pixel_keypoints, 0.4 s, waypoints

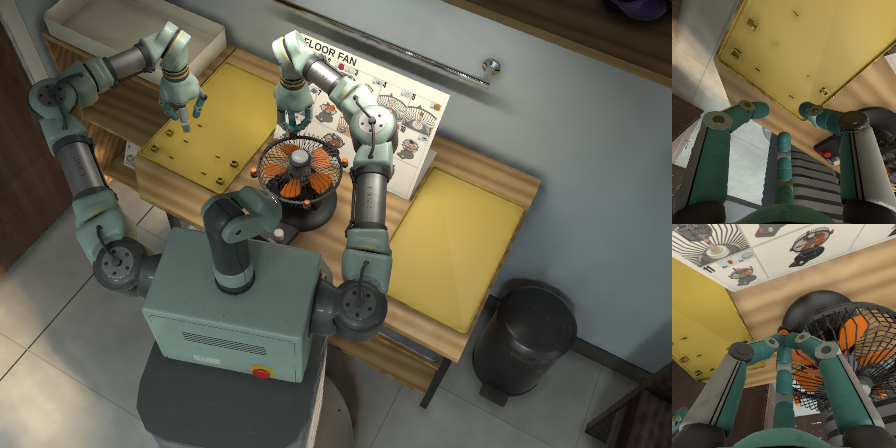R -106 -246 1599, -5 54 84, 25 82 -52, 0, tips 0 -7 148, 8 5 148, -7 4 148. L -372 -261 1589, -5 55 84, 75 -53 39, 40, tips 0 28 147, 24 -14 146, -24 -14 146. Base. Camera 2167, 5 -54 -84

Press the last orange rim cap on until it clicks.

R456310511456354511458366509t500512494i487492492m514491491 L343289499361332500339351498i500500500m501500500
